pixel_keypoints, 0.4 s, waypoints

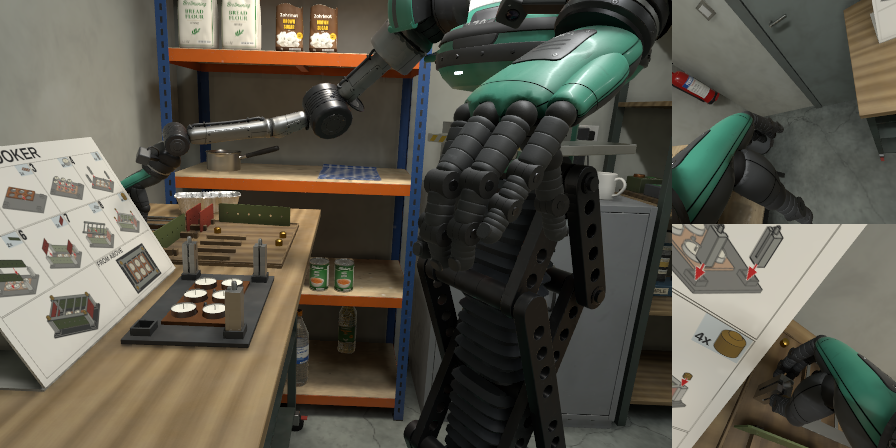R -443 10 997, -3 97 25, -99 -6 10, 17, tips 15 31 124, 24 62 125, 7 63 125, -10 40 62, -21 40 56. L 111 6 314, -3 97 23, 88 -9 47, 96, tips 15 12 123, 21 -106 124, 4 -106 125, -13 -107 122, -28 -104 102. Base. Camera 1191, 3 -97 -24

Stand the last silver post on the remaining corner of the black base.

R292421499301504500291502498t502517495i499491498m499492497r500501496l500500497 L683234499716501500595526500 B500500500
